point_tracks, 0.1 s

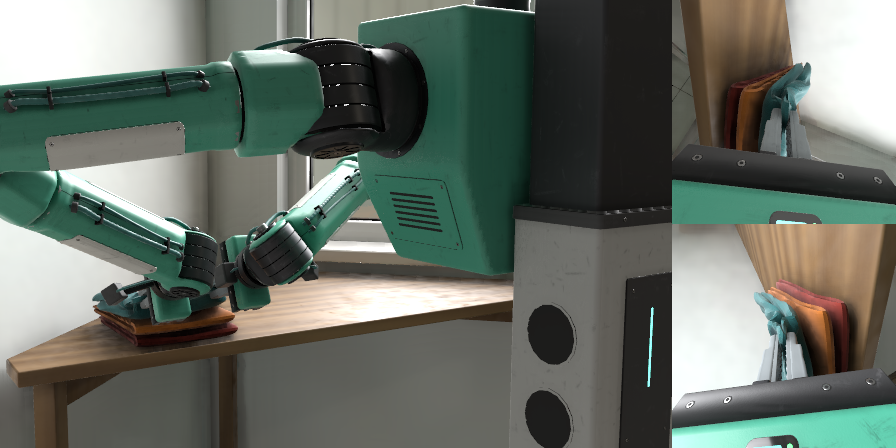R -194 106 1357, -56 30 77, 21 95 -22, 6. L -292 114 1286, -46 30 84, -22 -95 22, 7. Base. Camera 347, 1 -99 -12
0: (251.3, 268.2, 1.265)
1: (214.9, 279.6, 1.360)
2: (217.8, 295.3, 1.355)
10: (169.1, 278.2, 1.185)
11: (145.4, 288.3, 1.289)
12: (148.3, 305.1, 1.283)
base: (0.000, 0.000, 0.000)

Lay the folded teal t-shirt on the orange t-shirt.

0: (252.2, 274.7, 1.264)
1: (215.8, 286.8, 1.359)
2: (218.5, 301.0, 1.354)
10: (170.3, 284.8, 1.185)
11: (146.6, 295.6, 1.288)
12: (149.4, 311.2, 1.283)
